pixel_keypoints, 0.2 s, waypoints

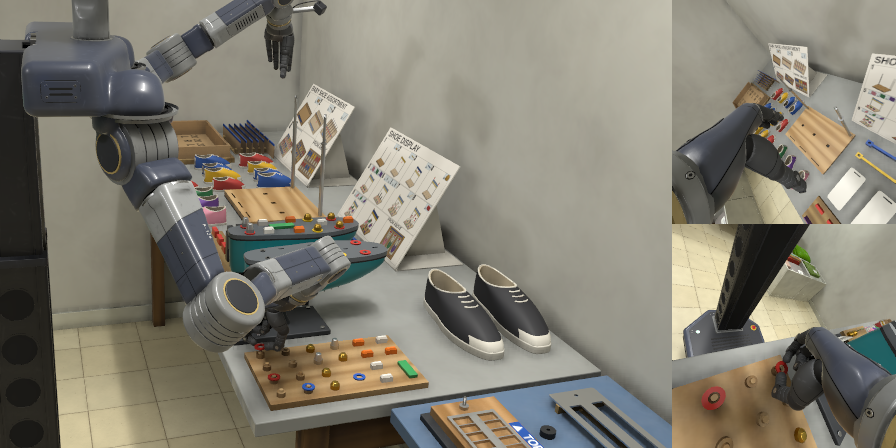R -143 235 1517, -9 93 35, -89 -23 40, 8, tips 18 29 107, 18 62 109, 7 43 68, -10 41 61, -21 40 54. L -133 -399 2075, -6 94 33, -1 33 -94, 96, tips 15 12 123, 21 -106 124, 4 -106 125, -13 -107 122, -28 -104 102. Base. Camera 753, 6 -94 -33

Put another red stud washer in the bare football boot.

R429579495430667496421663494t500503498i501495498m500500499r500501499l500500500 L450199500446275500450265500 B500500500
